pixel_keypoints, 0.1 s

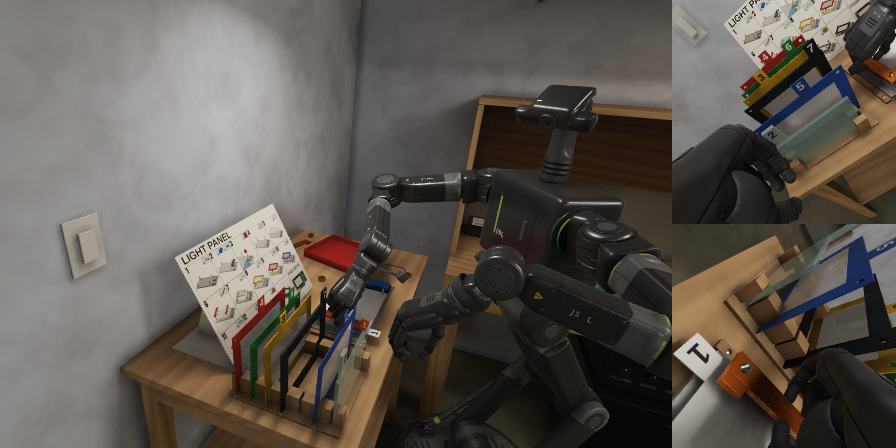R 6 259 1019, -38 79 47, -37 34 -87, 9, tips 17 30 107, 18 63 108, 6 45 63, -10 43 56, -22 42 51. L 145 229 686, -5 93 37, 94 18 -31, 13, tips 15 -32 125, 21 -61 125, 4 -60 125, -12 -61 122, -27 -64 109. Base. Camera 656, 6 -93 -37

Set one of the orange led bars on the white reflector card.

R519595501502639497500645504t500509495i502489494m500499500r500500500l501499500 L587602500589691499568682501i500500500m500501500r500500500 B500500500
